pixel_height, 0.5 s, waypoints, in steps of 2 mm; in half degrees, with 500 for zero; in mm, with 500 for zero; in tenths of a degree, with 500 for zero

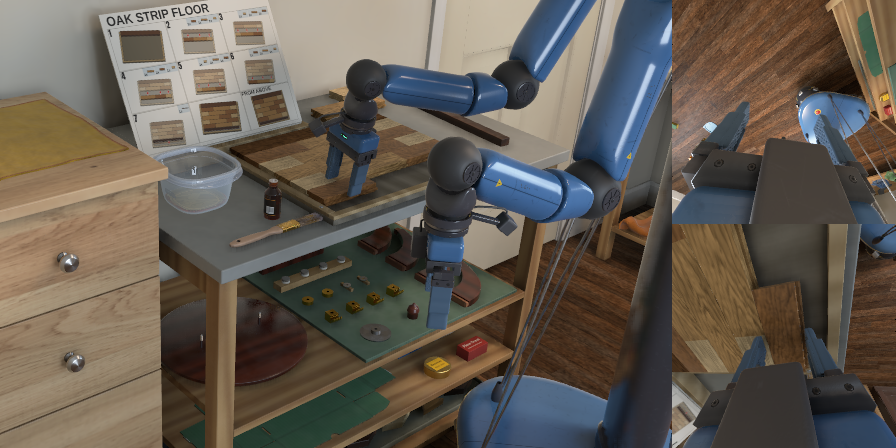R 69 781 1735, -12 98 13, 65 18 -74, 57. L 200 738 1223, 0 100 0, 7 0 100, 94. Base. Camera 1626, 3 45 89, 100 -7 0

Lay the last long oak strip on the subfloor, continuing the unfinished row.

R345154439498500498512 L435301444 B500500500
